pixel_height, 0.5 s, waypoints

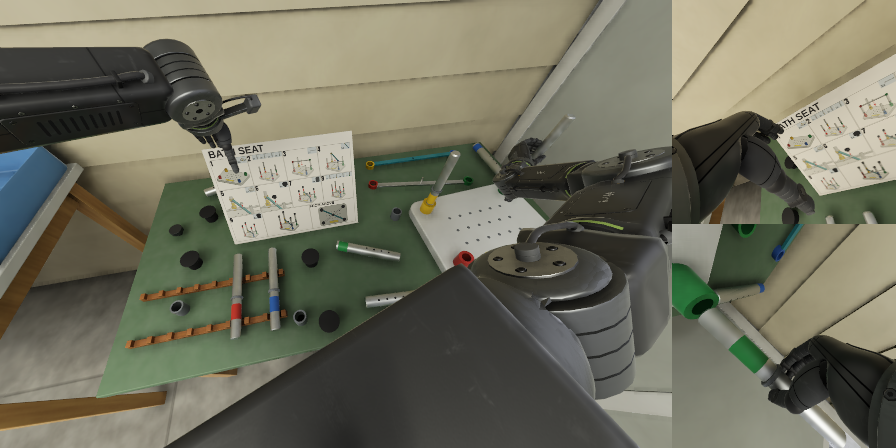R 619 448 569, 97 -3 25, -25 8 97, 18, tips 12 23 104, 18 54 105, 3 54 105, -11 54 102, -23 50 92. L -227 309 391, 0 100 0, 49 0 -87, 81, tips 13 10 103, 18 -89 104, 3 -90 105, -11 -90 102, -24 -88 86. Base. Camera 652, 0 82 57, 100 0 0

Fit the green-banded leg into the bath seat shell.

R533155195504500496485t502528489i500487495m500492497r501496498l500500500 L228153343 B500500500
